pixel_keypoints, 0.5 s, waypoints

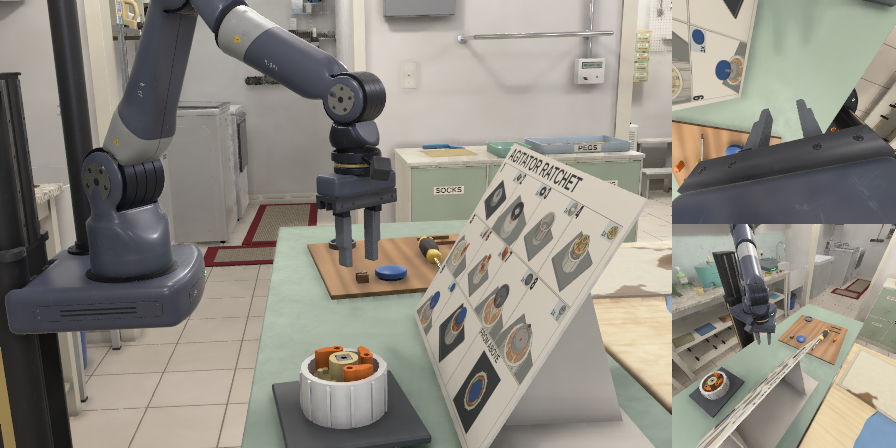R 33 44 980, 3 97 23, -79 17 -59, 37. Base. Camera 1269, -3 -97 -23

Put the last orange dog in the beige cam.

R565396663572494665559507654
